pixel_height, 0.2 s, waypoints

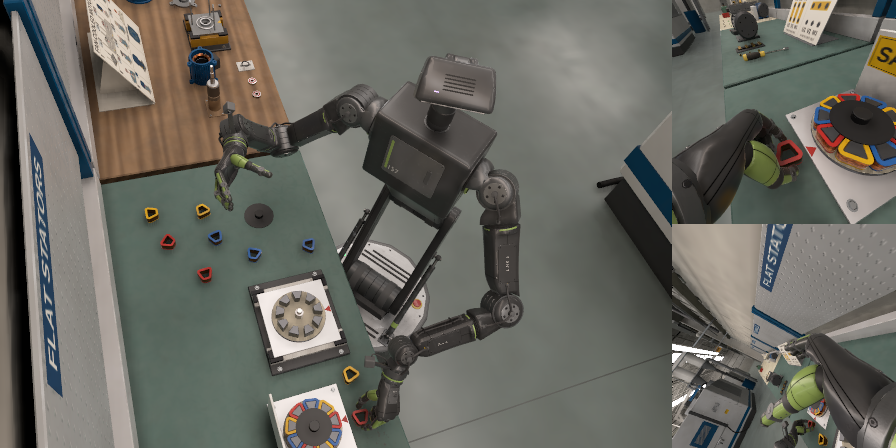R -73 1091 780, 67 -15 -73, -73 4 -68, 96, tips 15 -12 123, 21 106 124, 4 106 125, -13 107 122, -28 104 102. L 264 1525 362, -48 87 -12, -22 1 98, 25, tips 15 -19 124, 15 -74 126, 6 -43 74, -10 -40 66, -21 -39 60. Base. Camera 1551, 11 84 53, 99 -12 0

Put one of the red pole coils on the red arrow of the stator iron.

R247186460500500500500 L361415023500500500480t500492500i500509500m500500500r500500500l500500500 B500500500
